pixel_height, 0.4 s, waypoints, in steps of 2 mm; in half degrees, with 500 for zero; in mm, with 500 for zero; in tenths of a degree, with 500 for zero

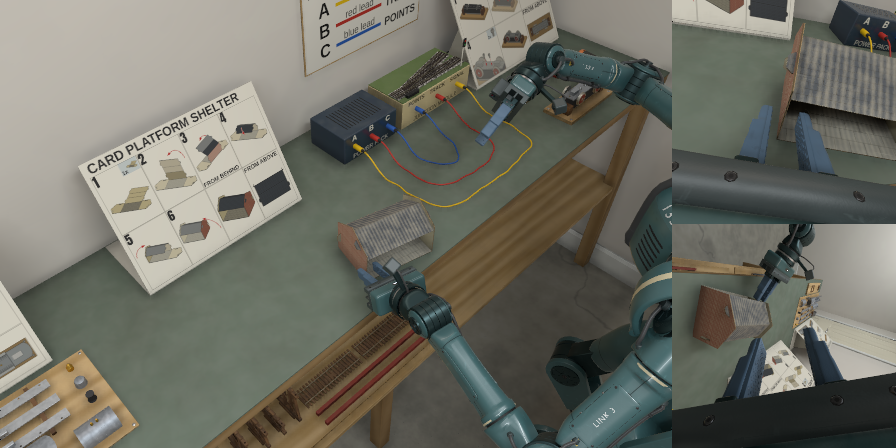R 283 774 1010, -63 44 -64, 0 -82 -57, 40. L 50 986 837, -48 34 81, 87 2 50, 25. Base. Camera 1894, -1 71 70, 100 2 0

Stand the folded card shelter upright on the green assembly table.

R484134560500500500500 L384281464500500499515
